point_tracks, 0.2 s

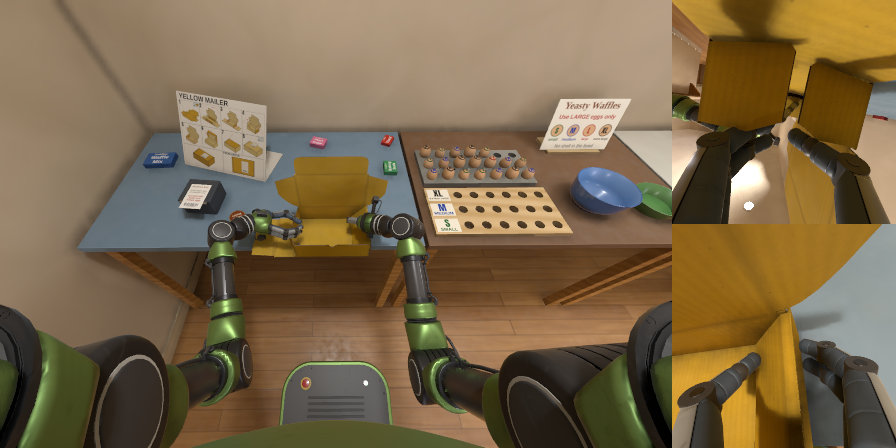R 94 -13 885, -13 -9 99, 99 8 14, 43, tips 0 -34 146, 12 25 147, -12 28 147. L -127 2 826, 96 9 26, -11 -74 66, 15, tips 0 13 143, 12 -18 146, -12 -19 146. Base. Camera 1575, 0 -57 -82
0: (370.4, 222.3, 0.767)
1: (352.7, 218.8, 0.881)
2: (369.9, 220.2, 0.890)
3: (0.000, -0.034, 0.146)
4: (0.012, 0.025, 0.147)
5: (-0.012, 0.028, 0.147)
10: (259.5, 220.4, 0.794)
11: (296.9, 219.8, 0.837)
12: (297.0, 227.5, 0.814)
13: (0.000, 0.013, 0.143)
14: (0.012, -0.018, 0.146)
15: (-0.012, -0.019, 0.146)
base: (0.000, 0.000, 0.000)

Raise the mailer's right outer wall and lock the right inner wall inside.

0: (366.2, 222.2, 0.774)
1: (353.3, 219.4, 0.893)
2: (370.1, 219.3, 0.894)
3: (0.000, -0.033, 0.146)
4: (0.012, 0.021, 0.147)
5: (-0.012, 0.029, 0.146)
10: (259.8, 219.4, 0.792)
11: (297.3, 218.1, 0.837)
12: (297.4, 227.6, 0.809)
13: (0.000, 0.020, 0.145)
14: (0.012, -0.020, 0.147)
15: (-0.012, -0.020, 0.146)
